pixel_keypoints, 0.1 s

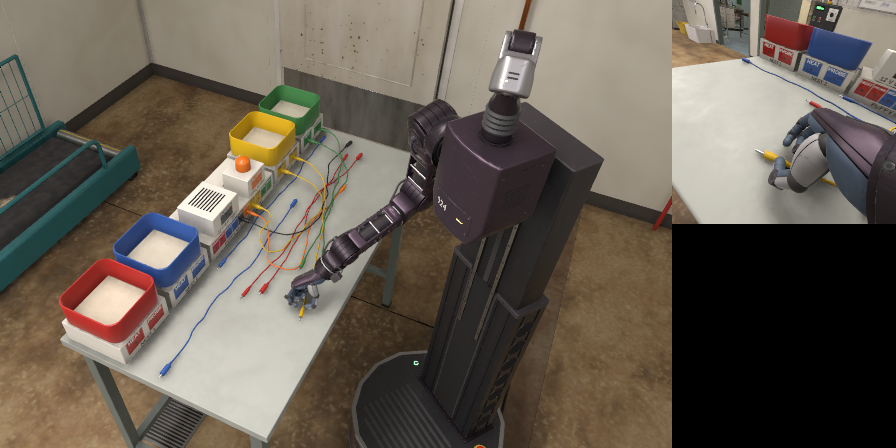R -93 225 1545, -11 95 29, -99 -14 9, 9, tips 14 24 91, 14 55 92, 5 36 62, -8 34 56, -18 33 50. Base. Camera 1262, 4 -71 -70

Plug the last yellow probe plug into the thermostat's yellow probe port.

R469568508469630508461629507t500502500i501495500m500500500l500500500 B500500500
